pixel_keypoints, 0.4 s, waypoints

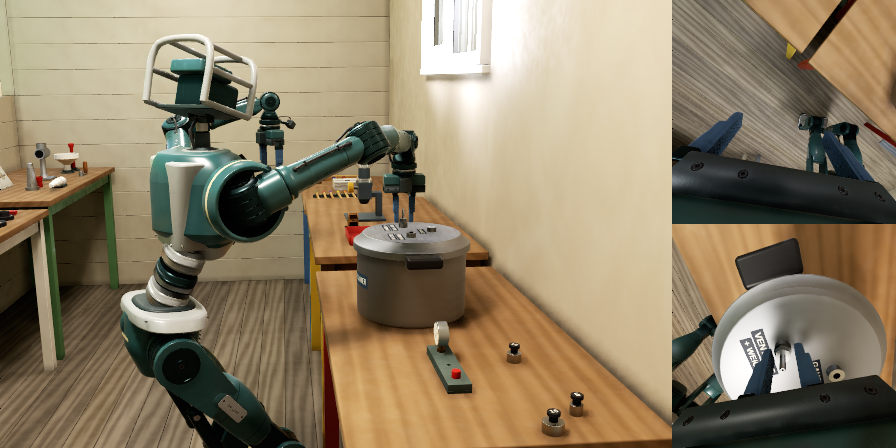R 186 -17 1919, 1 98 20, 100 -2 3, 29. L -209 -185 2253, 1 98 20, 49 17 -86, 110. Base. Camera 629, -1 -98 -20

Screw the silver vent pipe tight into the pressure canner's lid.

R566425500560491491571487509 L434358500 B500500500
